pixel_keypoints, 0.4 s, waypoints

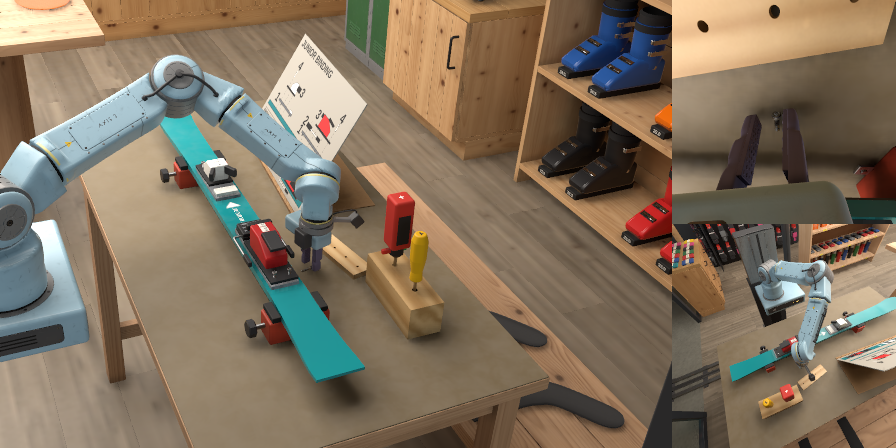R -44 81 1795, -5 83 55, 63 45 -63, 23. Base. Camera 1069, 5 -84 -55

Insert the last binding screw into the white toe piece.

R480490503 B500500500
